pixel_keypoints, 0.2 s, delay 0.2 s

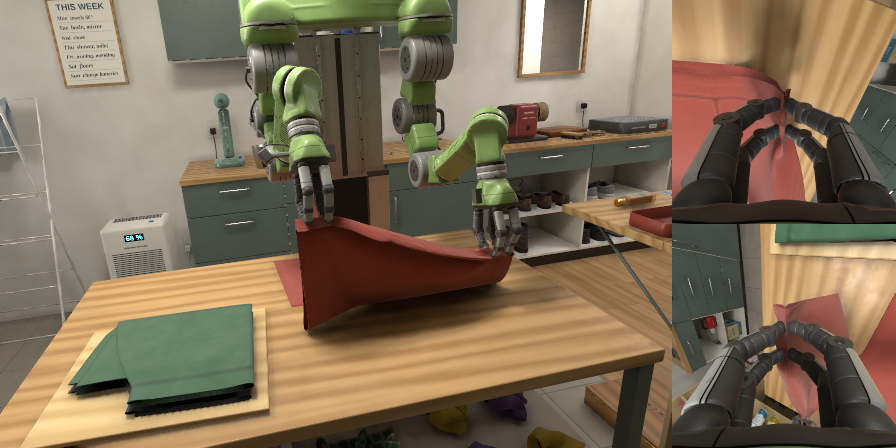R -34 -13 815, 16 97 -16, -24 20 95, 0, tips 18 -4 148, 18 12 147, -18 10 147, -18 -6 148. L 345 54 953, 12 99 6, 30 3 -95, 1, tips 18 6 146, 18 -11 145, -18 -9 146, -18 7 147. Base. Camera 488, -7 -95 -31

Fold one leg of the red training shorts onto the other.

R471395499t500526484i500464478m500465478r500535476 L655453499663537502658537496t501478487i500532482m500533479r500465477 B496500500
